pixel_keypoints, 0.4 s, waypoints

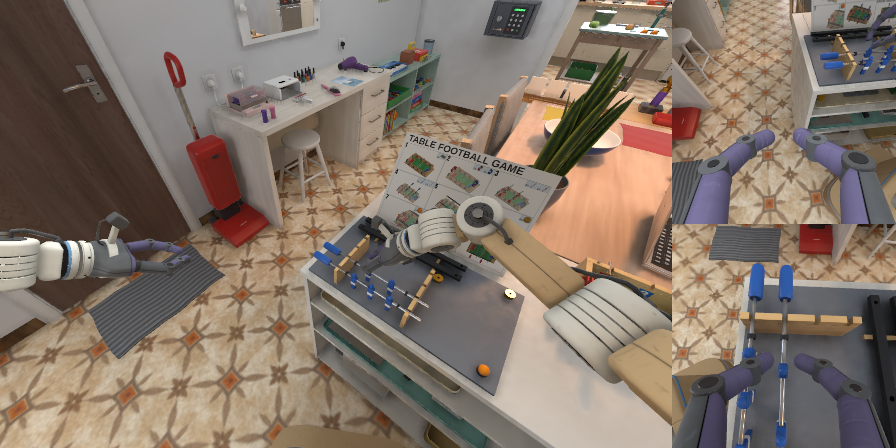R 84 93 682, -44 34 83, 61 -56 56, 19, tips 0 -18 146, 0 18 146. L -330 65 560, 51 5 86, 74 47 -47, 17, tips 0 17 146, 0 -17 146. Base. Head 7 45. Camera 651, 0 -71 -71

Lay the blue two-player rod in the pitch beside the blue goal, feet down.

R559550542i500500500 L273549500349553497338537503t500500500i500500500 B500500500
